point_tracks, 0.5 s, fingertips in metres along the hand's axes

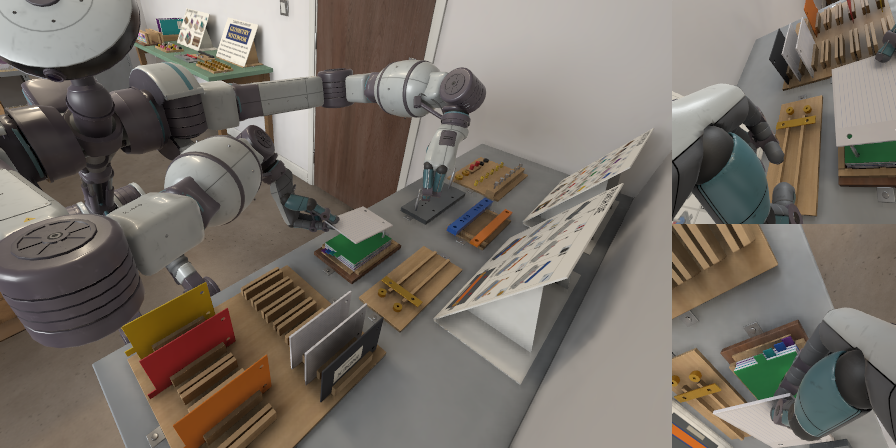R -13 -6 785, 95 32 -4, -20 67 72, 0, tips 22 49 153, 25 67 154, 9 56 78. L 229 -75 802, -6 78 62, 30 -58 76, 12, tips 24 -35 133, 26 -81 135, 8 -54 93. Base. Camera 584, 6 -78 -62
0: (284.0, 204.9, 0.790)
1: (330.6, 217.7, 0.778)
2: (329.1, 223.2, 0.792)
3 thumb: (0.022, 0.049, 0.153)
4 index: (0.025, 0.067, 0.154)
5 middle: (0.009, 0.056, 0.078)
10: (438.6, 148.9, 0.728)
11: (426.9, 190.1, 0.814)
12: (425.8, 196.6, 0.790)
13 thumb: (0.024, -0.035, 0.133)
14 index: (0.026, -0.081, 0.135)
15 middle: (0.008, -0.054, 0.093)
base: (0.000, 0.000, 0.000)

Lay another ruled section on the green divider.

0: (286.7, 210.2, 0.805)
1: (332.6, 222.0, 0.792)
2: (331.2, 227.4, 0.806)
3 thumb: (0.028, 0.068, 0.146)
4 index: (0.029, 0.048, 0.146)
10: (438.7, 148.9, 0.728)
11: (427.0, 190.1, 0.814)
12: (425.9, 196.6, 0.790)
15 middle: (0.008, -0.055, 0.092)
